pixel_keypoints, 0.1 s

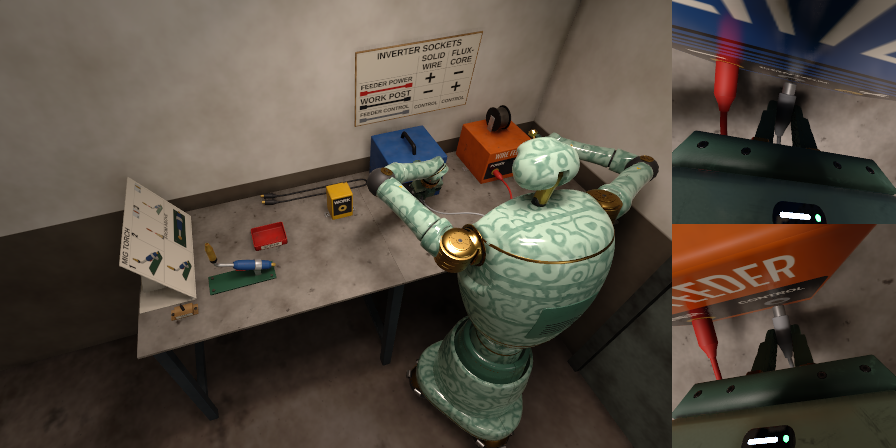R 809 -226 1699, -9 36 93, 96 -23 18, 21. L 346 -111 1619, -7 43 90, 96 -23 18, 21. Base. Camera 2020, -3 -67 -74

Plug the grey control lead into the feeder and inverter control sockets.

R701398503683420504687418502 L590433503584456502580457504 B500500500
